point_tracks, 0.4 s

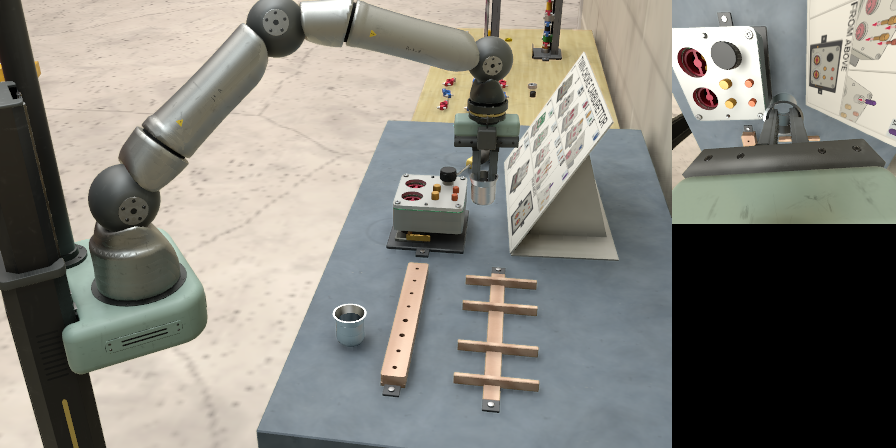R 269 -80 1440, 4 88 46, 99 3 -15, 15. Base. Camera 746, -4 -88 -47
0: (486.0, 116.6, 1.384)
1: (473.2, 179.0, 1.442)
2: (492.8, 179.4, 1.437)
base: (0.000, 0.000, 0.000)

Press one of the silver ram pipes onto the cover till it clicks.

0: (441.7, 99.5, 1.393)
1: (428.8, 163.5, 1.446)
2: (451.6, 161.3, 1.451)
